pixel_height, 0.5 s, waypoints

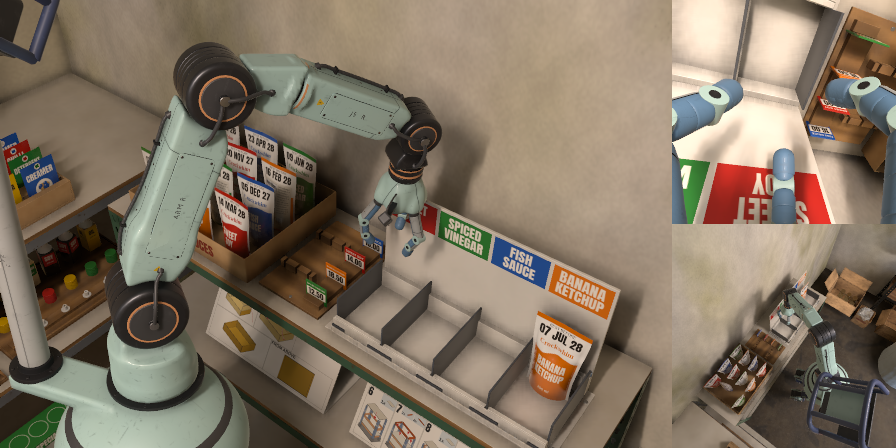R 100 915 1054, -10 99 4, -61 -9 79, 65, tips 0 -40 147, 35 20 147, -35 20 146. Base. Camera 1146, 0 64 77, 100 1 0

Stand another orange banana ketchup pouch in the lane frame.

R347218222499434496501i500500500m500500500 B500500500
